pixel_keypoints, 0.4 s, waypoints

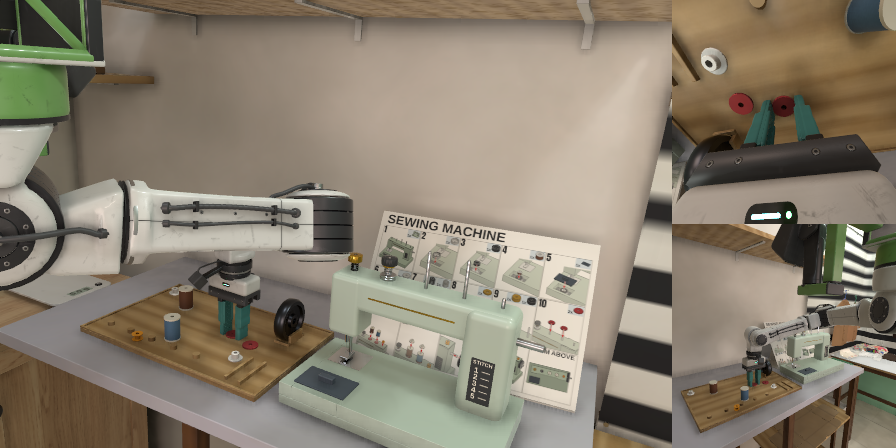R -209 217 1094, -6 96 27, -86 -19 47, 30. Base. Camera 540, 6 -96 -27

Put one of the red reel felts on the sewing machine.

R398569498405655500390647496 B500500500
